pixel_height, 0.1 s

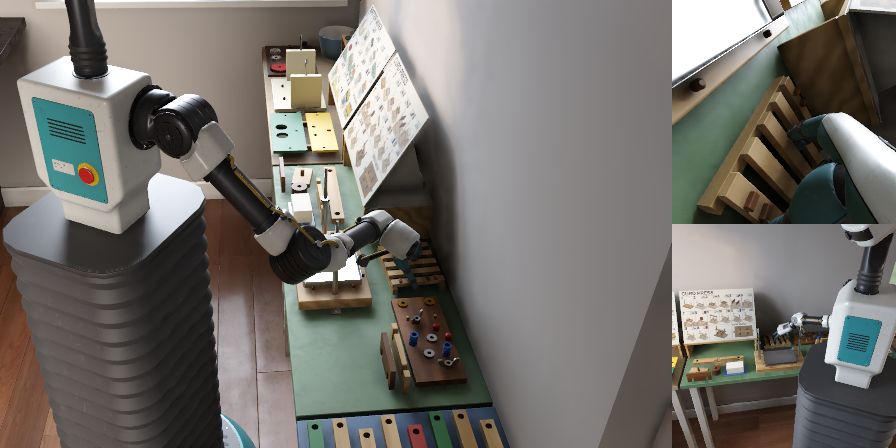R 223 1168 1477, 40 91 8, -18 -1 98, 88, tips 15 -3 125, 23 101 125, 6 100 125, -10 40 60, -21 40 54. Base. Camera 1195, 2 57 82, 100 -3 0

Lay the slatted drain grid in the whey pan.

R408272025499500500485t500515502i500493502m500491501r500501497l500501498 B500500500
